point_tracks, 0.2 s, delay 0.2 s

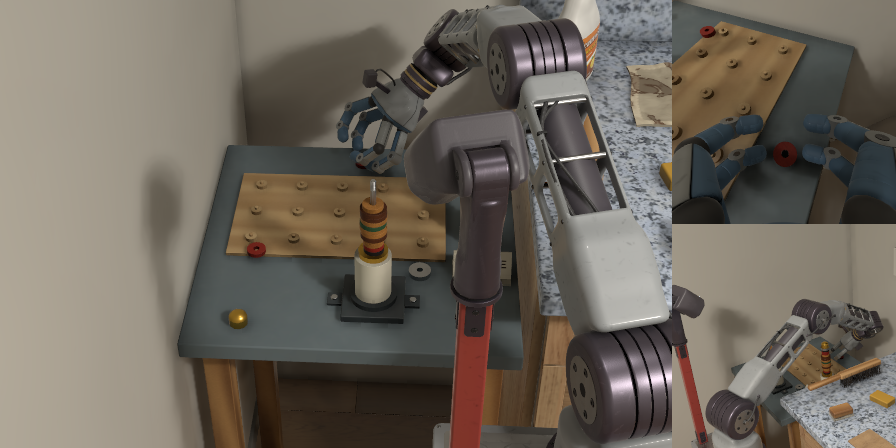R 28 -114 1861, -65 71 27, -35 -60 72, 39, tips 18 -28 131, 18 27 130, -18 27 131, -18 -28 131. Camera 1118, -2 -77 -64
0: (399.8, 100.6, 1.828)
1: (358.5, 164.1, 1.839)
2: (345.6, 144.5, 1.882)
3: (0.018, -0.028, 0.131)
4: (0.018, 0.027, 0.130)
5: (-0.018, 0.027, 0.131)
6: (-0.018, -0.028, 0.131)

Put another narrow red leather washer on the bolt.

0: (399.6, 104.9, 1.834)
1: (355.6, 164.0, 1.855)
2: (348.2, 152.6, 1.880)
3: (0.018, -0.014, 0.131)
4: (0.018, 0.014, 0.130)
5: (-0.018, 0.013, 0.131)
6: (-0.018, -0.013, 0.131)
